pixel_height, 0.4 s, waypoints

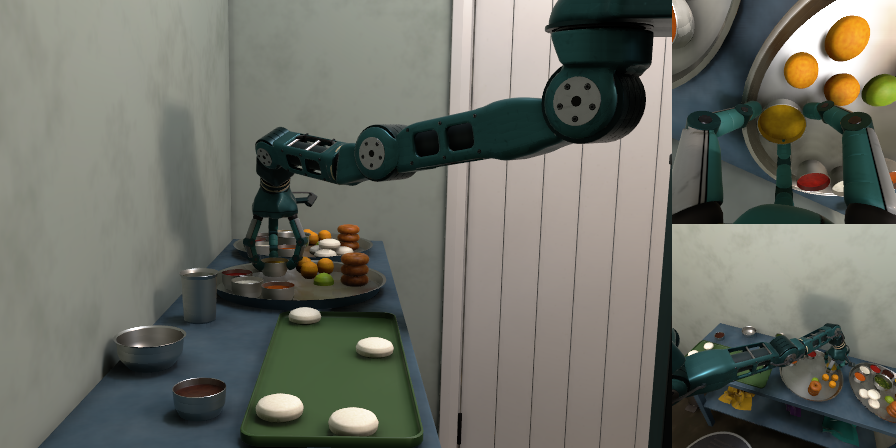R -122 290 1397, 0 100 0, 15 0 -99, 55, tips 0 -39 152, 30 17 152, -30 18 152. Base. Camera 323, 0 15 99, 100 -1 0

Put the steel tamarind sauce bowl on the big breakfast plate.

R273246065500499500506t500499500i505502500m497502500 B500500500
